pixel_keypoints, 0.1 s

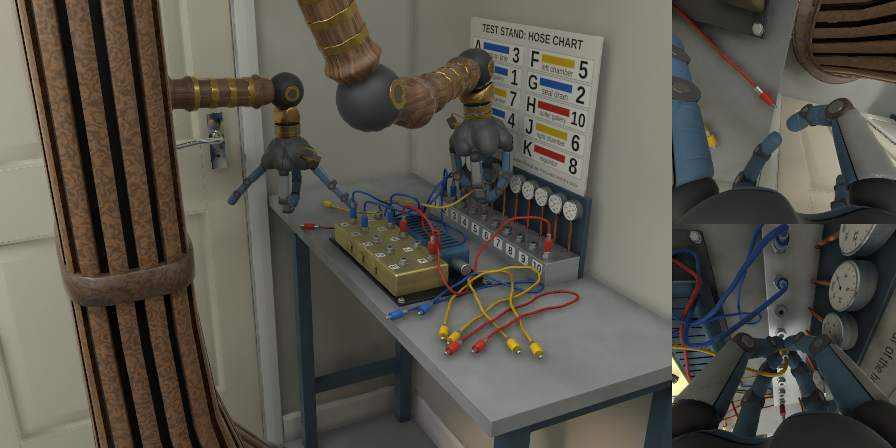R 329 -66 1550, 17 90 41, 91 2 -41, 8, tips 0 -14 178, 13 0 179, 0 13 179, -14 1 178. L -105 -36 1667, 3 93 38, -16 38 -91, 17, tips 0 19 163, 146 0 158, 0 -18 162, -146 0 157. Camera 1485, -3 -93 -38

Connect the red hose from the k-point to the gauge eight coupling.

R642379501642455500651455502t500529480i459500467m500457465r540500468 L455406501456481502458475499t500499500i499500500m500500500r500500501
